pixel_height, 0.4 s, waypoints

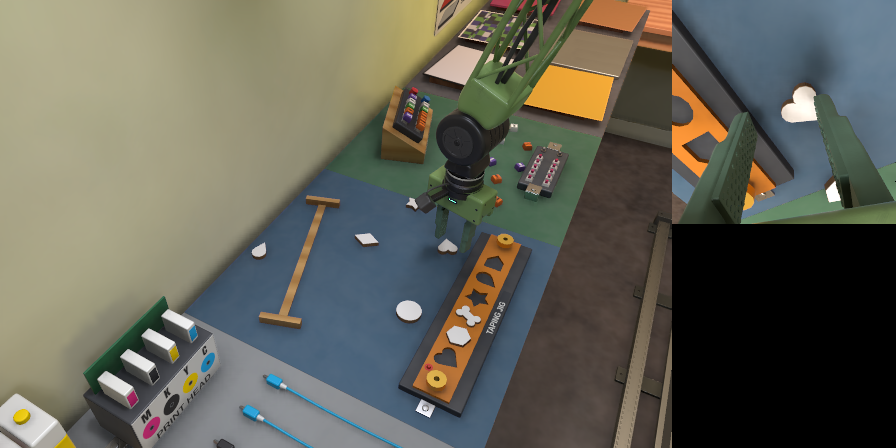R 213 715 747, 0 100 0, -71 0 71, 45. Base. Camera 753, 0 67 74, 100 1 0

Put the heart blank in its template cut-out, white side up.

R449241023500495500500 B500500500
